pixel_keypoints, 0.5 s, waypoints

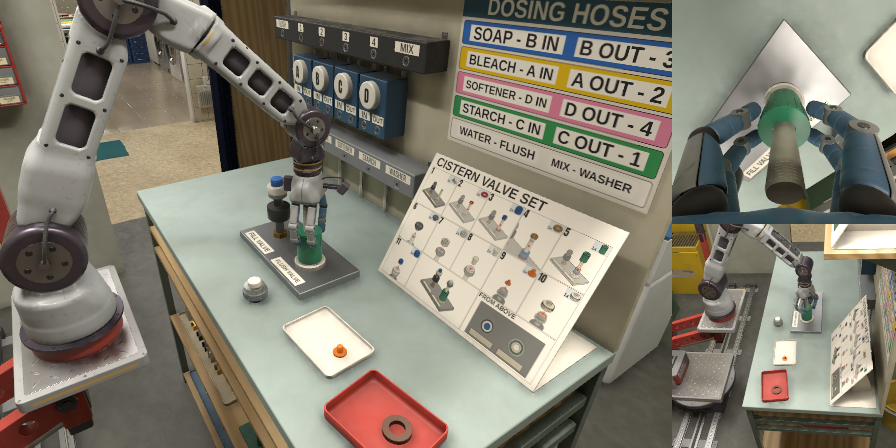R -60 21 1024, 0 87 49, -23 47 -85, 50, tips 18 -33 146, 18 33 146, -18 34 147, -18 -33 147. Camera 621, 0 -87 -49

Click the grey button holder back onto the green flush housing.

R469383454466452459476473453t500499500i500501501m500500500r500499500
